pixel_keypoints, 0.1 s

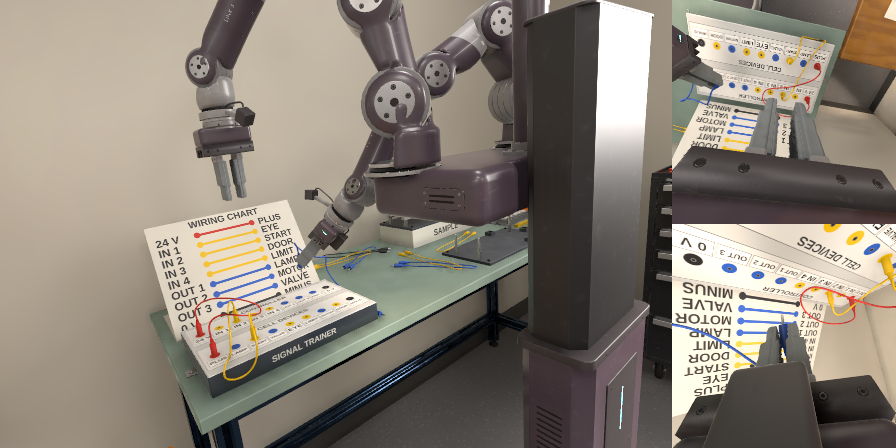R -77 84 865, -60 71 36, -27 24 -93, 11. L -198 -60 693, 13 96 23, -81 23 -54, 18. Base. Camera 1240, -12 -97 -22

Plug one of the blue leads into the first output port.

R493508509464556502462561513 L385357500 B500500500
